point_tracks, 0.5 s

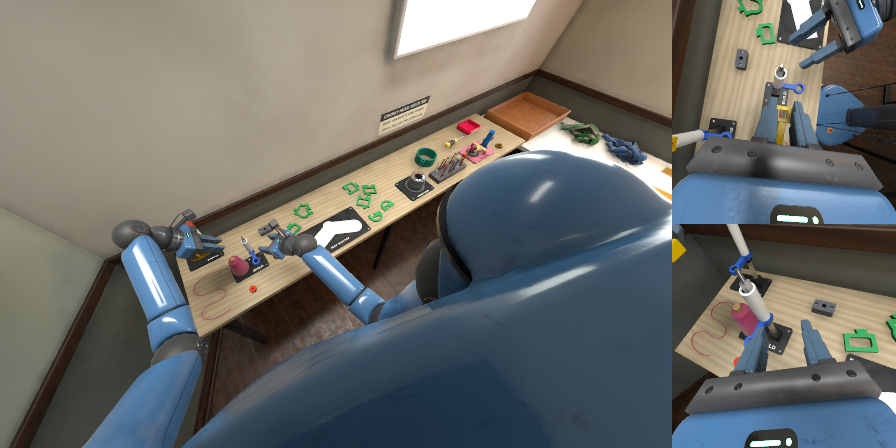R -259 73 841, -74 2 68, 44 -74 50, 47. L -390 71 739, 48 20 85, 54 70 -47, 21. Base. Camera 895, 0 -56 -83
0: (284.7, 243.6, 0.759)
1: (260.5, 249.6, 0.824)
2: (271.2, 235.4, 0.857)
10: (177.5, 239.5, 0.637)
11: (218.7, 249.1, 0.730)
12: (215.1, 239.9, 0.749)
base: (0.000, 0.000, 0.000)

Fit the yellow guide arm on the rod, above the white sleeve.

0: (284.6, 243.7, 0.759)
1: (260.5, 249.6, 0.823)
2: (271.2, 235.5, 0.857)
10: (190.8, 232.2, 0.653)
11: (228.5, 240.2, 0.750)
12: (226.6, 235.9, 0.760)
